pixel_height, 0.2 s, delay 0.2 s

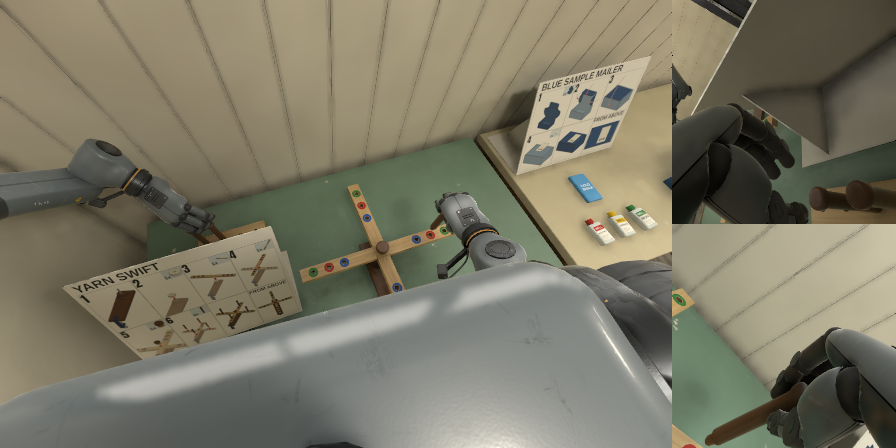R 271 579 305, 20 89 41, -29 -34 89, 9, tips 16 36 122, 25 62 124, 6 60 124, -13 56 121. L -355 606 307, 28 93 23, -73 5 68, 34, tips 17 -22 124, 26 -72 124, 6 -72 125, -15 -73 121. Base. Head -14 64. Camera 791, 0 90 44, 100 0 0

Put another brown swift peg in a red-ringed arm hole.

R445218196496500502491t504524490i498482493m500493497r500500500 L197218184500500500501t500499500i500500500m500500500r500500500 B500500500
